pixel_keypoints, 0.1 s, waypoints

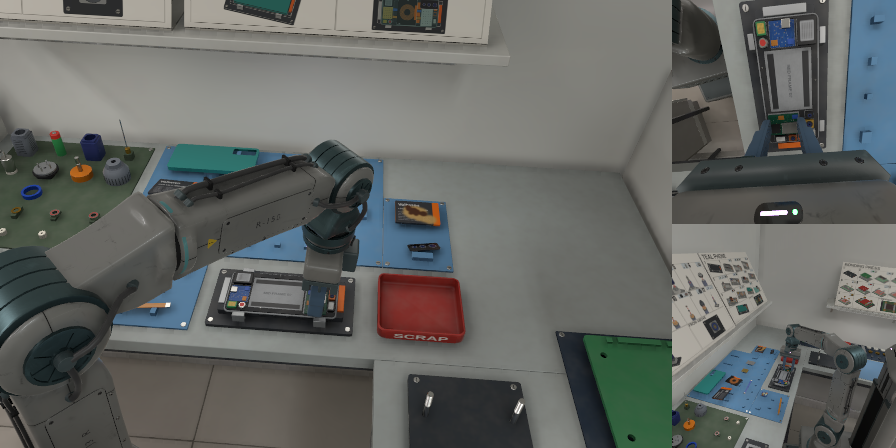R -28 106 825, -13 73 68, 7 -67 74, 37. Base. Camera 666, 3 -74 -67

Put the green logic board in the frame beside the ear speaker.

R489519504477627506481586502 B501500501
